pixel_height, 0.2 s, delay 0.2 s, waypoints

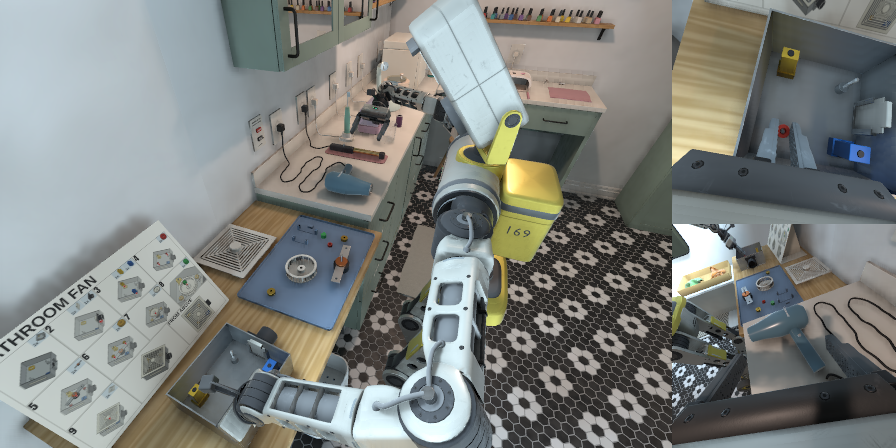R 117 532 1193, -44 57 -69, -85 0 53, 110. L -211 717 252, -45 86 23, 44 0 90, 16. Base. Camera 773, 0 64 76, 100 0 0

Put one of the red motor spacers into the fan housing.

R364133240499500500500 L237410038500499500510 B500500500
